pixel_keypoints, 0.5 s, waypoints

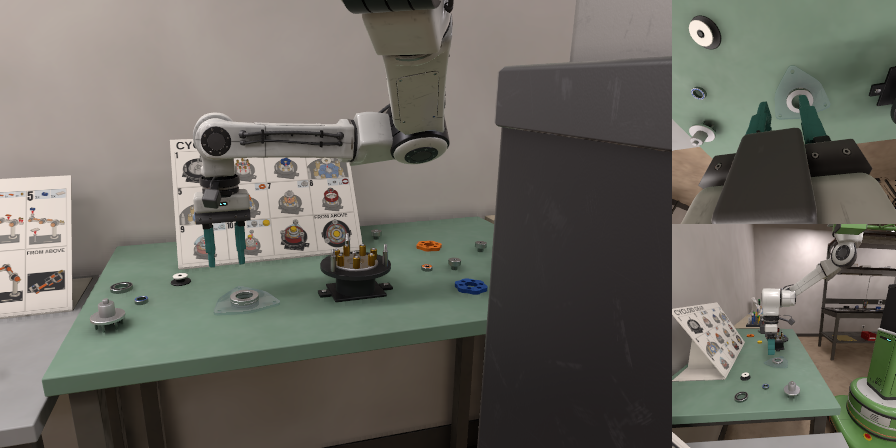R -202 62 918, 2 96 27, 97 -8 22, 42. Base. Camera 389, -1 -96 -28

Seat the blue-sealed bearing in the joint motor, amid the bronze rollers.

R295490495285587495321581495 B500500500
